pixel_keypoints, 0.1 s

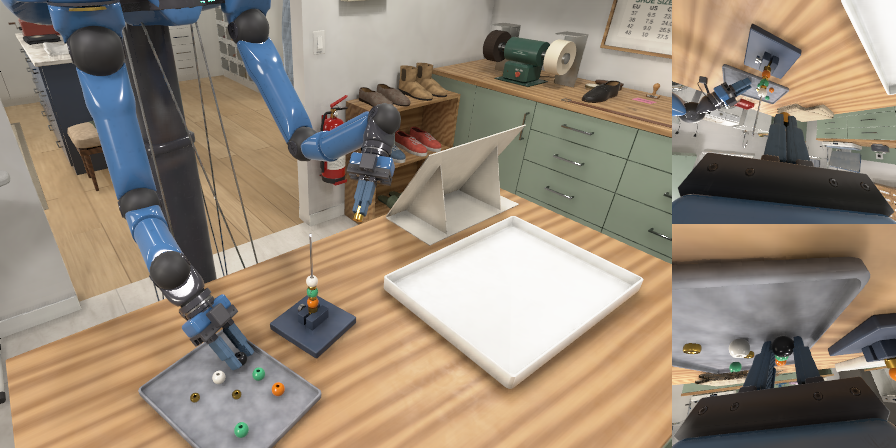R -193 268 910, 60 80 10, 49 -46 74, 28. L 54 -33 990, -26 93 -24, 94 18 -30, 5. Base. Camera 730, 0 -85 -52

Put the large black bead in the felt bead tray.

R367628500394712494413681506 L536403500528477501519475499 B500500500
